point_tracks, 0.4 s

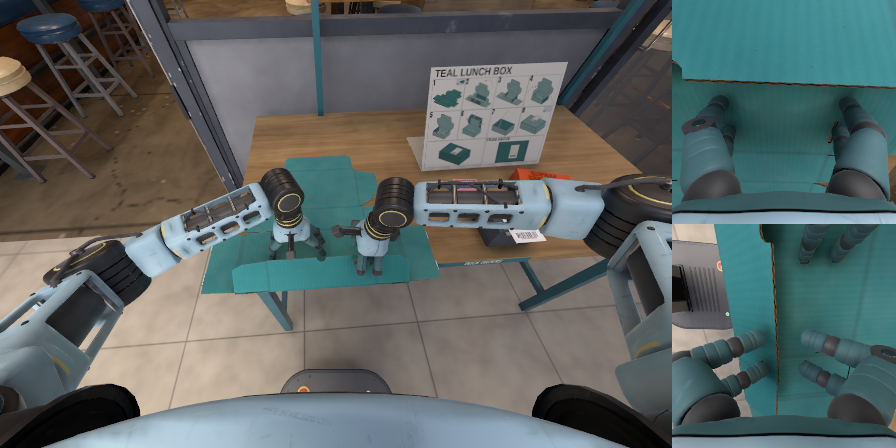R 60 76 602, -18 51 84, -5 -86 50, 29, tips 19 -23 109, 19 23 109, -19 23 109, -19 -24 109. L -102 65 644, 0 58 82, -100 8 -6, 112, tips 19 65 131, 19 -66 131, -19 -66 131, -19 66 131. Base. Head 0 54. Camera 1355, 0 -58 -81
0: (374.6, 230.6, 0.500)
1: (360.3, 263.2, 0.589)
2: (358.2, 244.7, 0.614)
3: (0.019, -0.023, 0.109)
4: (0.019, 0.023, 0.109)
5: (-0.019, 0.023, 0.109)
6: (-0.019, -0.024, 0.109)
10: (289.5, 221.0, 0.546)
11: (271.4, 249.5, 0.640)
12: (321.3, 245.2, 0.648)
13: (0.019, 0.065, 0.131)
14: (0.019, -0.066, 0.131)
15: (-0.019, -0.066, 0.131)
16: (-0.019, 0.066, 0.131)
base: (0.000, 0.000, 0.000)
head: (0.000, 0.948)

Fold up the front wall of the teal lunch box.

0: (373.4, 240.5, 0.475)
1: (364.2, 276.2, 0.559)
2: (361.3, 256.7, 0.587)
6: (-0.019, -0.018, 0.107)
10: (289.6, 223.6, 0.551)
11: (273.8, 251.6, 0.646)
12: (318.9, 247.7, 0.653)
13: (0.020, 0.062, 0.133)
14: (0.019, -0.059, 0.133)
15: (-0.019, -0.062, 0.132)
16: (-0.019, 0.063, 0.132)
